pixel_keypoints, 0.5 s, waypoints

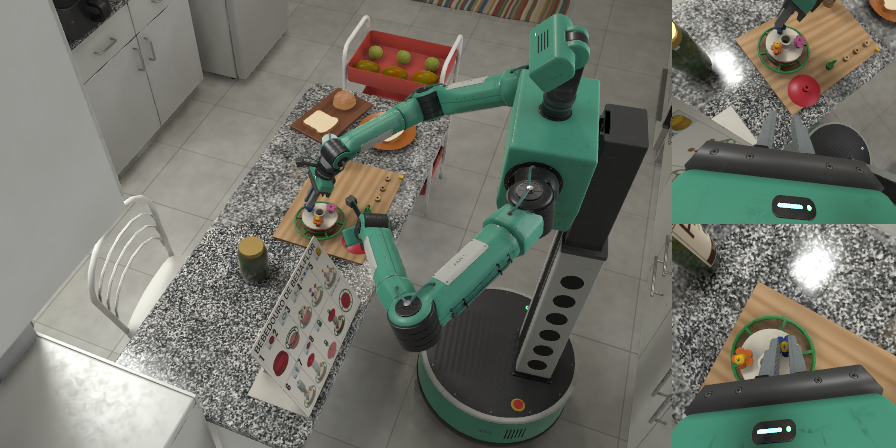R -87 -74 2137, -41 69 60, -29 -72 63, 13. L 55 38 1890, -20 15 97, 92 -30 24, 22. Base. Camera 1647, -1 -66 -75

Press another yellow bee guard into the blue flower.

R487430506474473507472466504 L528510500525515500511522500 B500500500
